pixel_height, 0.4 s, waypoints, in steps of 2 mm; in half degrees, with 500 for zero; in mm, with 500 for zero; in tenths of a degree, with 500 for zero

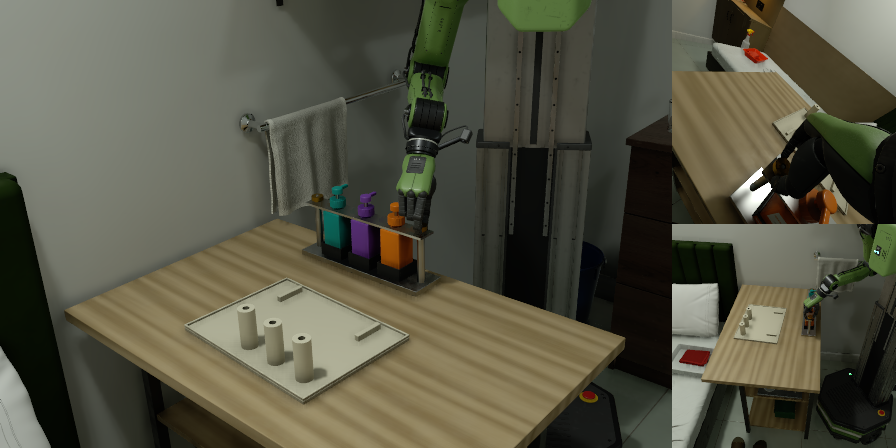R 142 603 1378, 0 100 -1, -37 -1 -93, 17, tips 15 25 124, 15 69 125, 7 44 69, -10 40 64. Base. Camera 1505, -2 40 92, 100 5 0

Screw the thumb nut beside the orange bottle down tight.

R419223451500500501500t500500500i500499500m500500504r500501502 B500500500
